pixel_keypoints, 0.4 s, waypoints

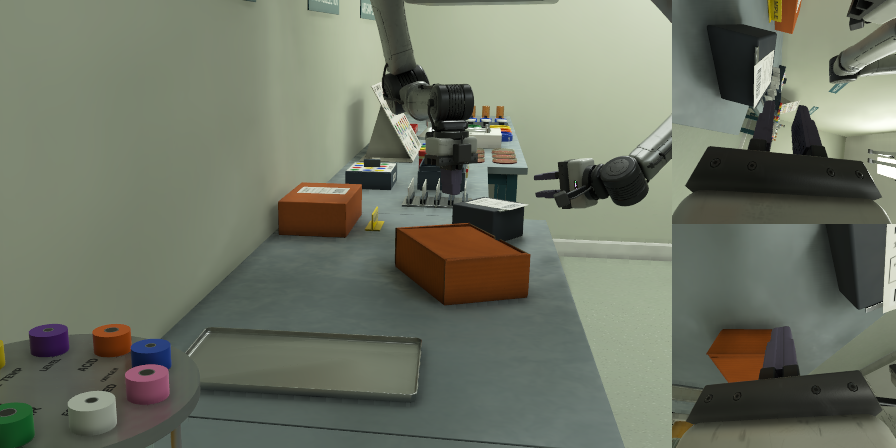R 235 -73 1620, 2 98 19, 89 -10 44, 0. L 431 -80 1644, -69 1 72, -12 -99 -11, 24. Base. Camera 432, 0 -97 -23

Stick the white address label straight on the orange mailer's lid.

R614357500608446499618444501 L747468522695455520697485520 B500500500
